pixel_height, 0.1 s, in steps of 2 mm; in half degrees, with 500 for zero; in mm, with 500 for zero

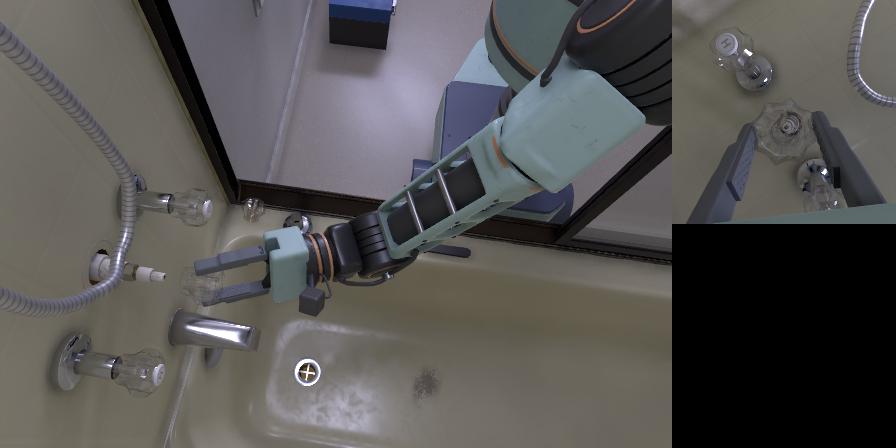R -162 561 166, -94 -18 -29, 6 -93 37, 48. Camera 1373, 0 92 40, 100 0 0

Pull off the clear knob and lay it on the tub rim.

R224282403494505492490
